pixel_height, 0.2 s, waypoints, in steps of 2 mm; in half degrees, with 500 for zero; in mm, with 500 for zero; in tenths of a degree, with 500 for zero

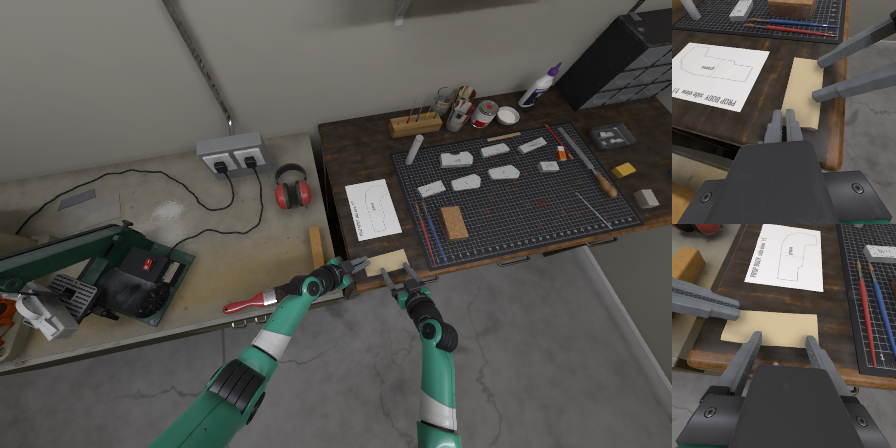R 182 750 142, -18 66 73, 97 0 24, 62. L 90 751 166, 68 61 40, 51 0 -86, 5. Base. Camera 1606, 0 93 36, 100 0 0

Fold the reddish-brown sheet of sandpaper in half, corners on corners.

R394268432499500500501 L364261427500500501502 B500500500
